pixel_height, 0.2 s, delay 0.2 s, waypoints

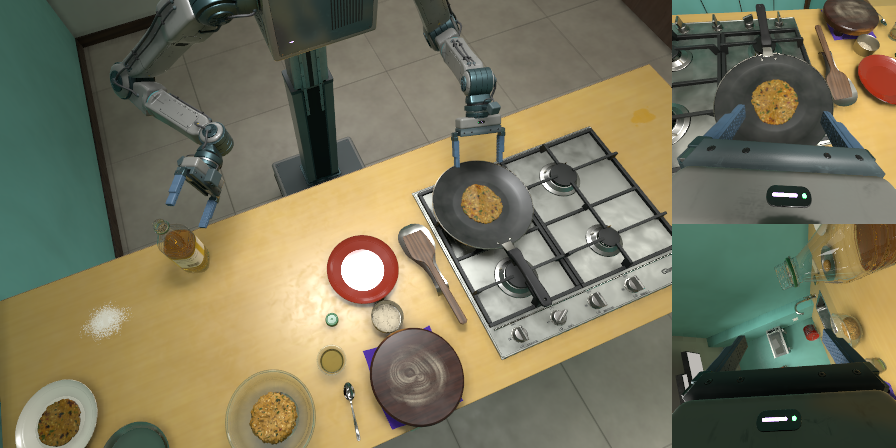R -383 875 428, -21 2 -98, 30 95 -4, 110. L 360 1005 639, 9 67 -74, -99 0 -12, 110. Camera 1167, -4 91 41, 100 4 0

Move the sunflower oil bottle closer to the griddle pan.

R194201242496500460500 L477159162500499500500
